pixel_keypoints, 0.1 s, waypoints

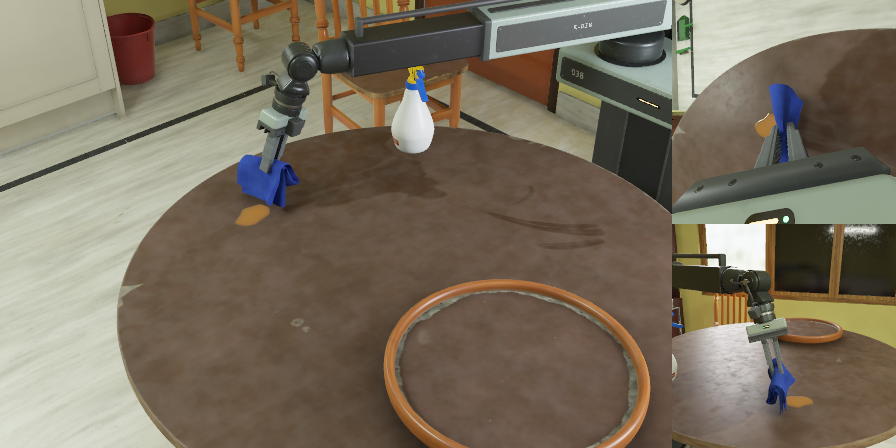R -149 -131 1962, -29 80 52, 58 -29 76, 12. Camera 1145, -3 -81 -59

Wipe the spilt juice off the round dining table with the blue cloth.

R446342499429413501436409498
